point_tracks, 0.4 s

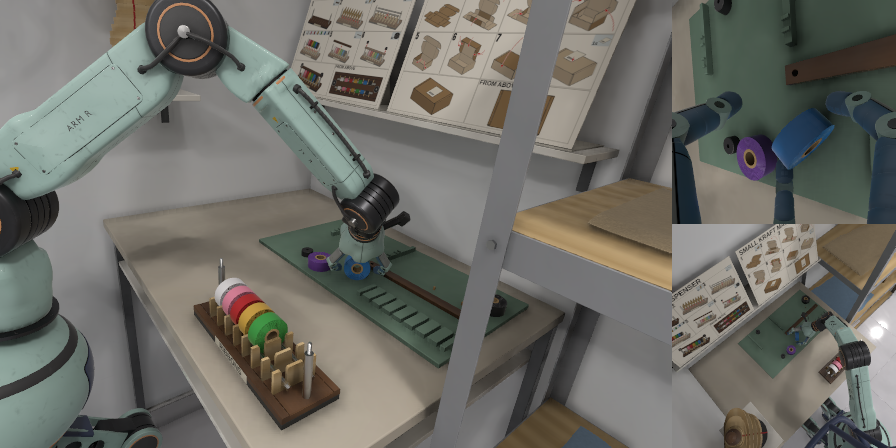R 49 71 890, -2 41 91, -8 91 -41, 81, tips 0 -48 147, 42 24 147, -42 25 147. Base. Camera 450, 8 -92 -37
0: (361.9, 234.0, 0.781)
1: (358.8, 234.3, 0.911)
2: (355.9, 277.9, 0.869)
3: (0.000, -0.048, 0.147)
4: (0.042, 0.024, 0.147)
5: (-0.042, 0.025, 0.147)
base: (0.000, 0.000, 0.000)

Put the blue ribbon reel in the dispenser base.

0: (361.9, 227.6, 0.787)
1: (358.9, 234.3, 0.916)
2: (356.2, 276.3, 0.866)
4: (0.042, 0.025, 0.147)
